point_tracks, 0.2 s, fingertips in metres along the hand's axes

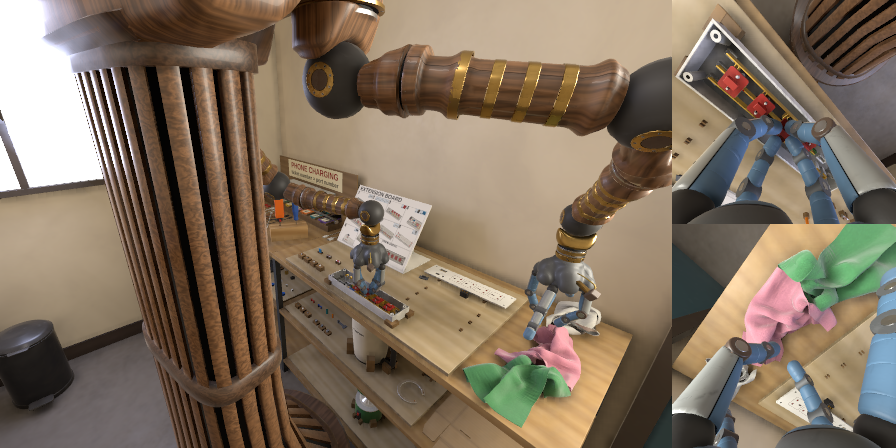R 579 250 838, 0 93 37, -62 -30 73, 23, tips 0 -21 179, 146 0 158, 0 21 179, -142 0 161. L 113 225 1098, 0 93 38, -76 25 -61, 15, tips 0 16 179, 17 0 179, 0 -19 179, -16 0 179. Camera 677, 0 -93 -37
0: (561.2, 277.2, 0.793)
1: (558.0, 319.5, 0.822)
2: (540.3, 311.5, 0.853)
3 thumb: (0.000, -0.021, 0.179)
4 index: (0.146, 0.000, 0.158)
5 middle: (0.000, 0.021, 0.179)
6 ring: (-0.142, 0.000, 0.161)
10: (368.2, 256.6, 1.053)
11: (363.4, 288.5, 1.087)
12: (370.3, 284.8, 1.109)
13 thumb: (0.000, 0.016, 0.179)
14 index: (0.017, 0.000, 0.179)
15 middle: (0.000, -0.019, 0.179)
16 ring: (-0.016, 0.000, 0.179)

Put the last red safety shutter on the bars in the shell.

0: (561.2, 277.1, 0.793)
1: (558.0, 319.5, 0.822)
2: (540.3, 311.4, 0.853)
3 thumb: (0.000, -0.022, 0.179)
4 index: (0.145, 0.000, 0.158)
6 ring: (-0.147, 0.000, 0.156)
10: (368.0, 257.3, 1.054)
11: (364.8, 288.3, 1.093)
12: (368.7, 286.2, 1.106)
13 thumb: (0.000, 0.010, 0.177)
14 index: (0.011, 0.000, 0.176)
15 middle: (0.000, -0.011, 0.175)
16 ring: (-0.010, 0.000, 0.176)
